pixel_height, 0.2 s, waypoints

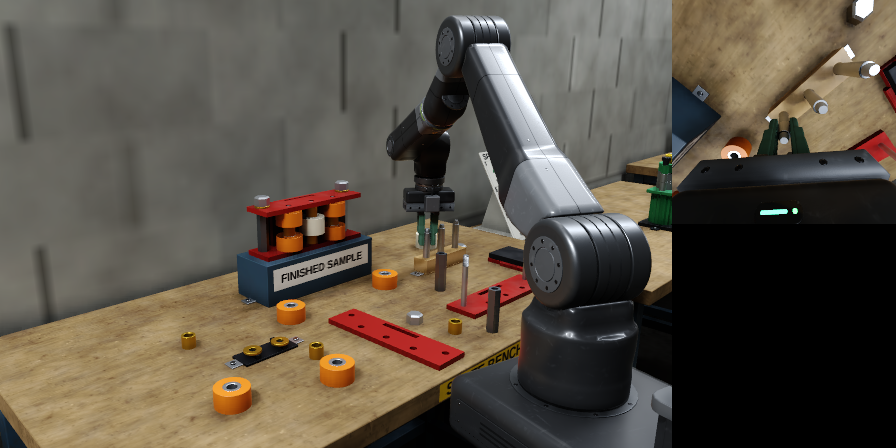R 210 425 1405, -1 100 0, 100 1 8, 15. Base. Camera 504, 0 26 96, 100 1 0

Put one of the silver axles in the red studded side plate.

R426236085499499499485
